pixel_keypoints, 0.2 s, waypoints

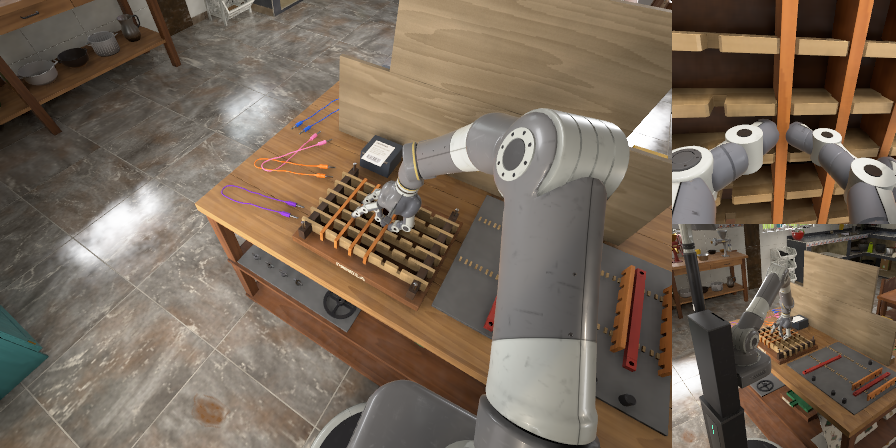R 156 -2 989, -14 52 85, -83 -53 19, 4, tips 0 -16 175, 30 97 176, 0 11 178, -30 95 176. Base. Camera 872, 0 -59 -81

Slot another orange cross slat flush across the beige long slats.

R562463500553500501548495499t500511495i500500500m500485493r500500500 B500500500
